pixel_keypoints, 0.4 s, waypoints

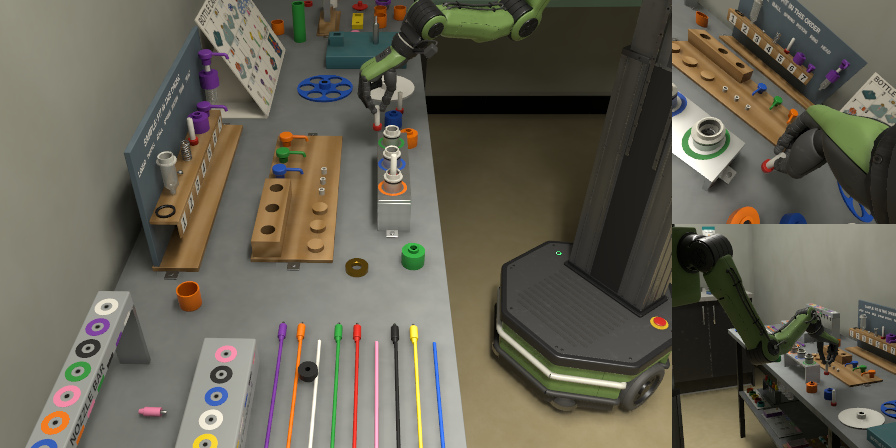R 95 -271 1536, 2 78 62, -100 6 -4, 4, tips 15 36 124, 24 55 126, 7 54 126, -10 42 57. Base. Camera 857, -3 -78 -62

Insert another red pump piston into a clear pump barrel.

R546222434548300438541301437t501511497i499495498m499494497r500500499 B500500500
